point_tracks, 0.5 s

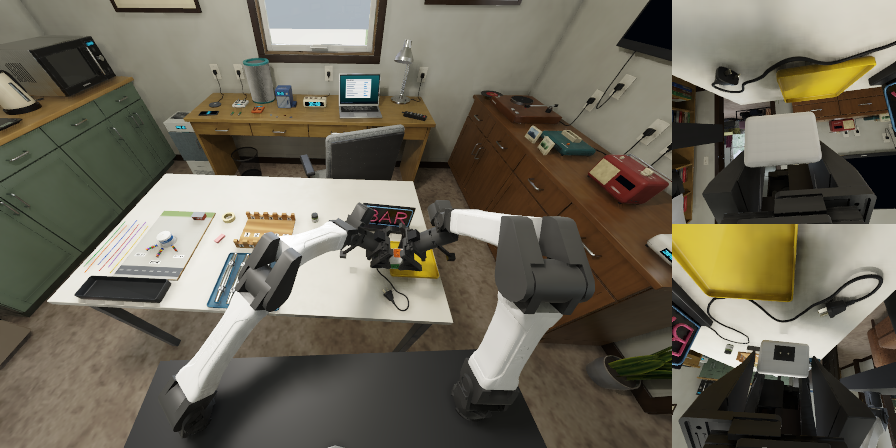R 220 115 753, -68 38 63, -16 77 -62, 75. L 175 120 768, 86 40 32, 11 -76 65, 60. Camera 764, 0 -66 -75
0: (434.6, 246.1, 0.677)
1: (400.1, 245.7, 0.782)
2: (400.9, 269.9, 0.723)
10: (357.2, 245.1, 0.730)
11: (385.7, 248.4, 0.794)
12: (386.5, 268.4, 0.742)

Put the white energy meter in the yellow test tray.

0: (432.6, 245.9, 0.687)
1: (397.6, 246.6, 0.787)
2: (399.5, 270.0, 0.727)
10: (357.1, 245.2, 0.729)
11: (385.7, 249.6, 0.791)
12: (386.4, 267.0, 0.746)
